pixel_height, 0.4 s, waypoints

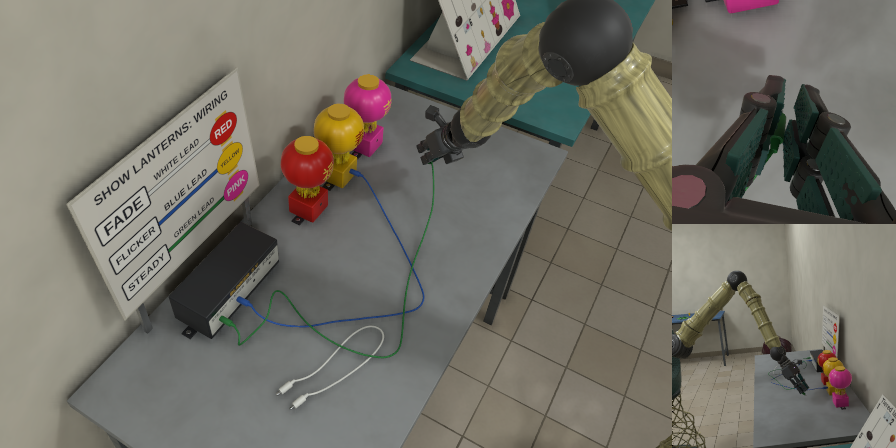R 231 1043 1159, -24 80 55, 91 0 41, 12. Base. Camera 1142, 1 75 66, 100 -1 0

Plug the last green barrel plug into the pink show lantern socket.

R421149084531463522495 B500500500
